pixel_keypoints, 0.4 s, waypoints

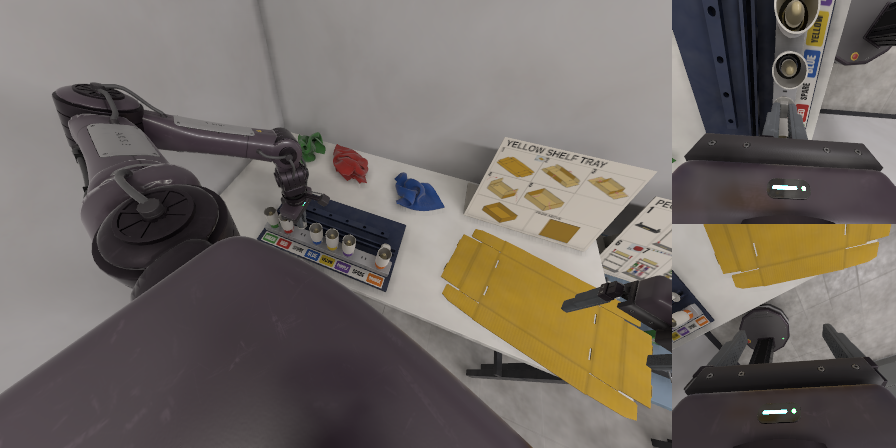R 449 176 364, 0 54 84, 72 58 -38, 110. L -114 -8 738, 0 55 84, -39 77 -50, 11. Base. Head 44 57. Camera 1541, 0 -54 -84

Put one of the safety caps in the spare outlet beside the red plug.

R869637502729617501824707502 L459474553464508551466502543 B500500500 E499500
